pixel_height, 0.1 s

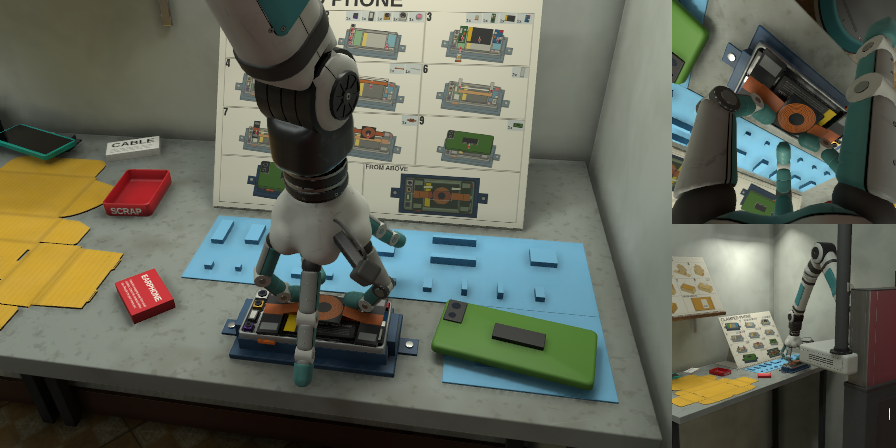R -27 447 510, 2 100 8, -88 -2 48, 37, tips 0 -29 133, 110 -36 132, 15 21 133, -15 19 133, -108 -35 134. Base. Camera 485, -2 57 82, 100 4 0

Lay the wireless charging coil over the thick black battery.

R327298033500500500498t500501500i502499499m500498499r500500500l497499497 B500500500
